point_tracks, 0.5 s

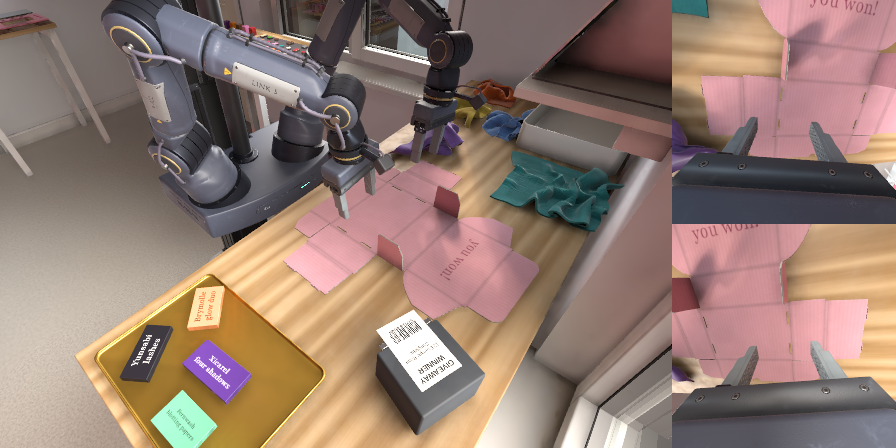R 43 -48 743, 15 64 75, -68 62 -39, 70. L 210 -169 864, -8 80 59, -69 38 -61, 70. Base. Camera 606, -3 -73 -68
0: (348.9, 153.2, 0.652)
1: (370.6, 186.5, 0.760)
2: (341.1, 212.9, 0.725)
10: (436.3, 100.7, 0.794)
11: (413.3, 156.6, 0.837)
12: (433.9, 146.7, 0.892)
base: (0.000, 0.000, 0.000)

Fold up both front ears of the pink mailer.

0: (299.7, 118.9, 0.675)
1: (323.5, 160.4, 0.782)
2: (292.0, 181.6, 0.740)
10: (401.9, 69.4, 0.833)
11: (384.5, 124.8, 0.886)
12: (406.3, 113.9, 0.936)
